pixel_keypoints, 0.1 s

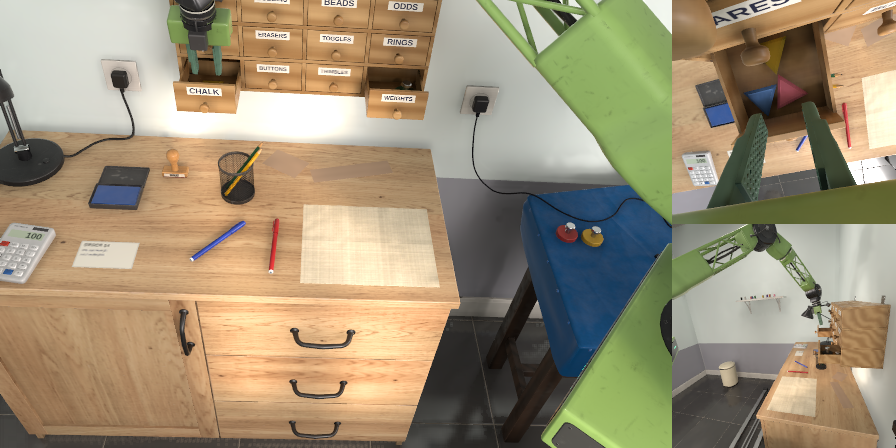R -261 -311 1189, -7 53 85, 100 4 6, 35. Camera 1764, 6 -69 -72

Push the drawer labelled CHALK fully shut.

R359208467362280472372280470
